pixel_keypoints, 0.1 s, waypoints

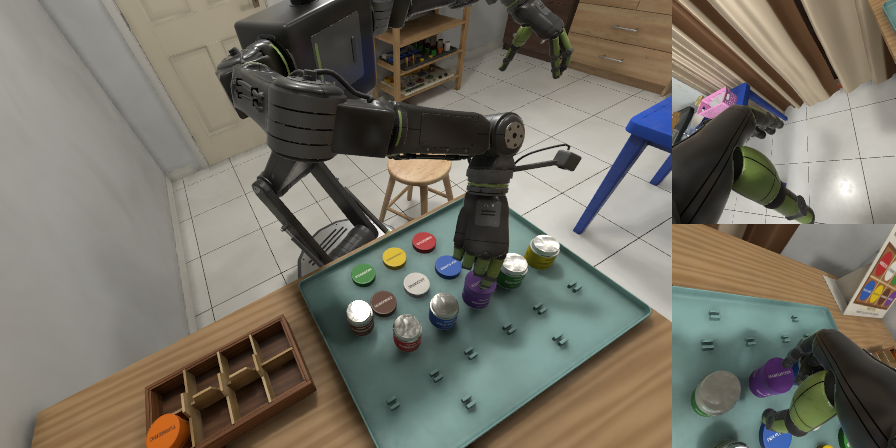R 259 75 545, 16 66 73, -27 74 -62, 37, tips 15 10 124, 15 81 126, 6 43 74, -10 40 66, -21 39 59. L 458 -366 730, 16 67 73, -77 -38 52, 96, tips 15 12 123, 21 -106 124, 4 -106 125, -13 -107 122, -28 -104 102. Base. Camera 570, -17 -67 -73

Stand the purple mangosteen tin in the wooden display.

R659508481643553488644599481t500500500i501501500m500501500l501499499 L707179501665263500718272500 B500500500
